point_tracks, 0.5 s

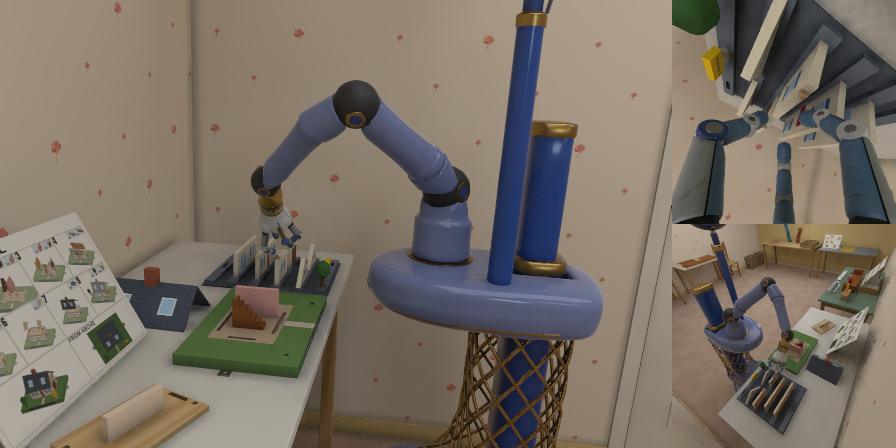R -156 52 1507, 5 62 79, -99 -7 11, 42, tips 0 -29 147, 25 14 147, -25 15 147. Base. Camera 522, 5 -97 -24
0: (272.6, 214.5, 1.412)
1: (289.4, 242.5, 1.503)
2: (267.6, 240.9, 1.510)
3: (0.000, -0.029, 0.147)
4: (0.025, 0.014, 0.147)
5: (-0.025, 0.015, 0.147)
base: (0.000, 0.000, 0.000)

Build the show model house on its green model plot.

0: (272.1, 228.1, 1.420)
1: (286.8, 254.9, 1.512)
2: (269.2, 253.5, 1.518)
3: (0.000, -0.022, 0.147)
4: (0.020, 0.011, 0.147)
5: (-0.020, 0.011, 0.147)
